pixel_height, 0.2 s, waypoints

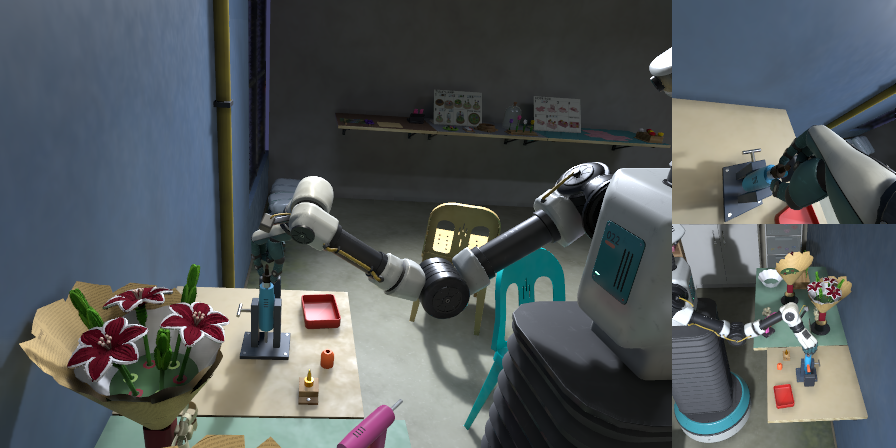R -114 500 870, 0 100 -1, -78 1 63, 11, tips 15 28 124, 16 65 126, 7 43 72, -9 39 64, -21 39 58. Base. Camera 697, 3 39 92, 100 -7 0

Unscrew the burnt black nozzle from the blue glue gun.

R266272197501559499497t500503500i500496500m500501501r499501503l500500501 B500500500
